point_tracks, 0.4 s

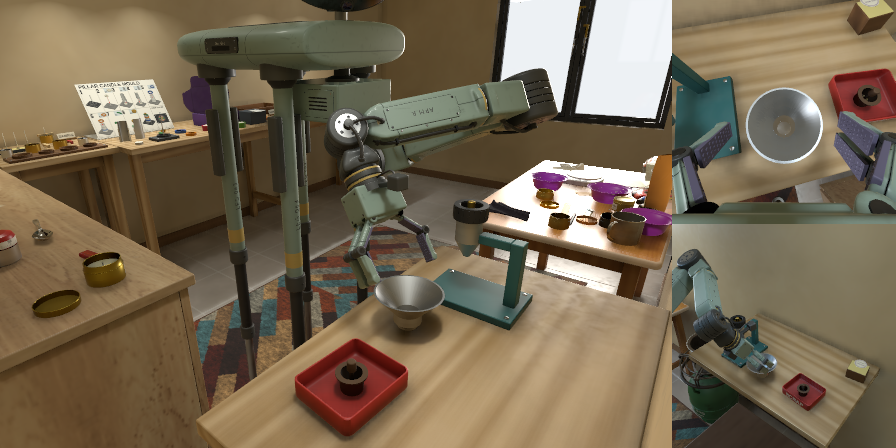R 106 76 668, 37 92 -16, -81 24 -53, 120. Camera 417, -2 -93 -38
0: (373.0, 202.2, 0.687)
1: (432.7, 258.9, 0.705)
2: (368.0, 285.4, 0.631)

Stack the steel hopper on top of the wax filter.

0: (378.7, 219.6, 0.684)
1: (438.5, 276.1, 0.703)
2: (374.2, 304.8, 0.628)
